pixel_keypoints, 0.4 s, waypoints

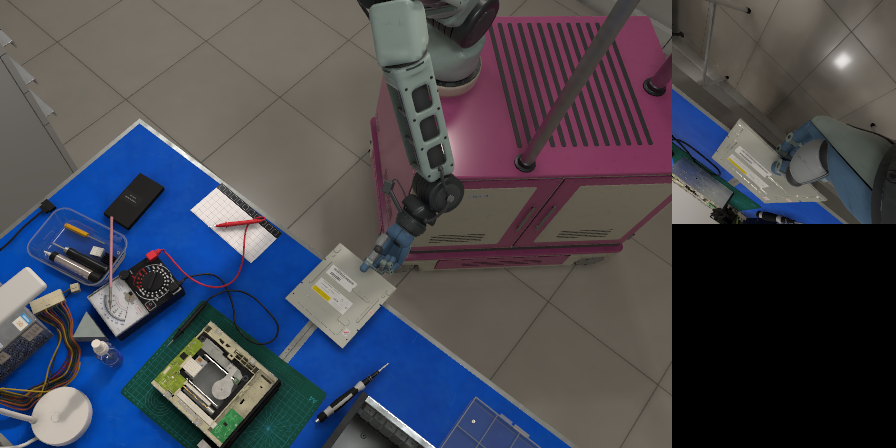R 57 89 1182, -66 63 -40, -9 47 88, 0, tips 13 35 103, 20 43 105, 5 42 105, -8 34 51, -18 34 46. Camera 1098, 6 -45 -89

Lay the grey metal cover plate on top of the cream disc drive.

R564504482528555474527562473t507537473i494481488m498480485r500500498l500500498
